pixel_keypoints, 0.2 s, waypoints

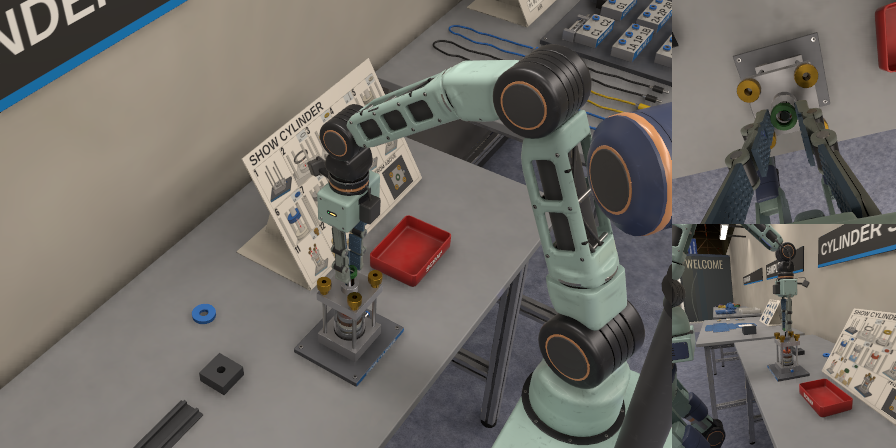R 23 69 1532, 1 74 68, 57 -56 60, 27. Camera 1289, -1 -74 -67

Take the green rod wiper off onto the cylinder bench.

R510471486504560488516541485
